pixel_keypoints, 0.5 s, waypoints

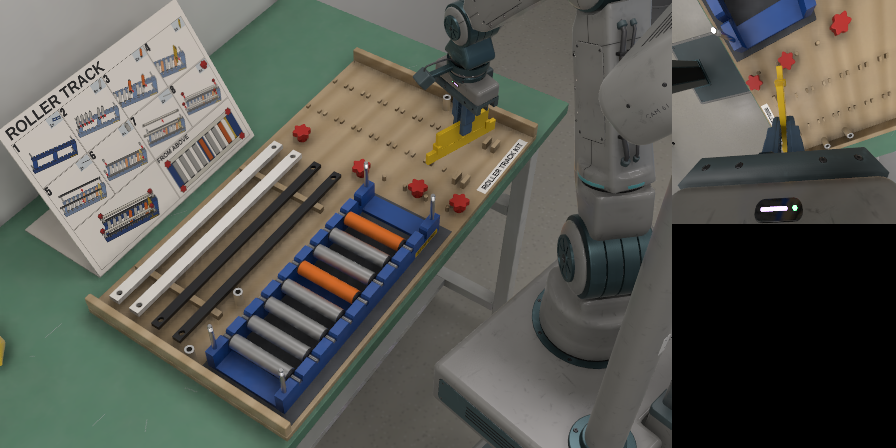R 219 -171 1623, 4 65 76, -57 -61 55, 7. Base. Camera 2088, -4 -65 -76

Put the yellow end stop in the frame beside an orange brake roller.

R588273446585364449586351448 B500500500
